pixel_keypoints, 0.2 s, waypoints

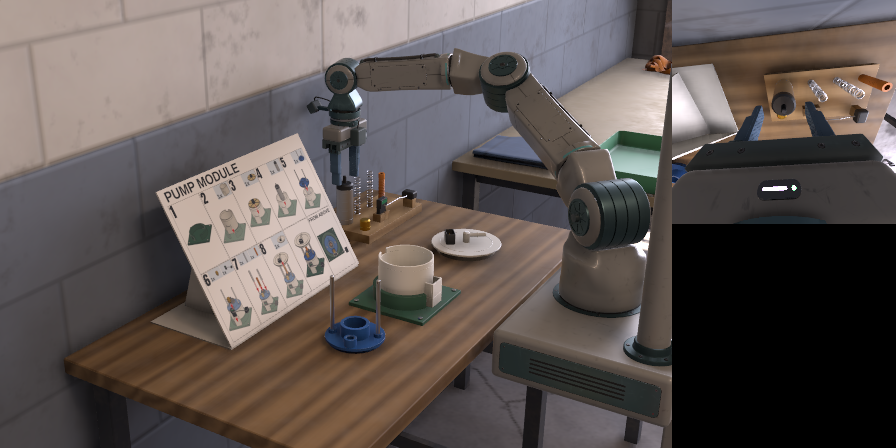R 21 -109 2079, 1 93 37, 55 -32 77, 60. Base. Camera 808, -1 -93 -37

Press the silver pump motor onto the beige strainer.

R507364506 B500500500
